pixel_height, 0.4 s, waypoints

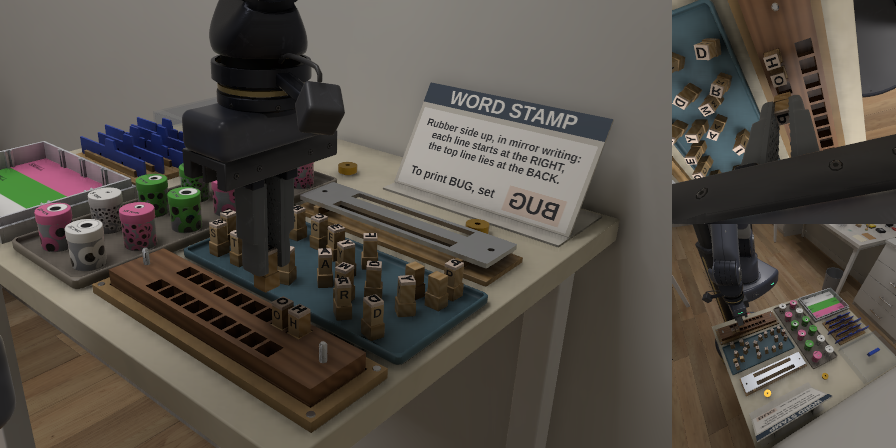R -52 252 497, -1 100 0, -67 -1 -74, 12. Base. Camera 333, 0 41 91, 100 -1 0

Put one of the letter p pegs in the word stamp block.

R267276059500500500497 B500500500
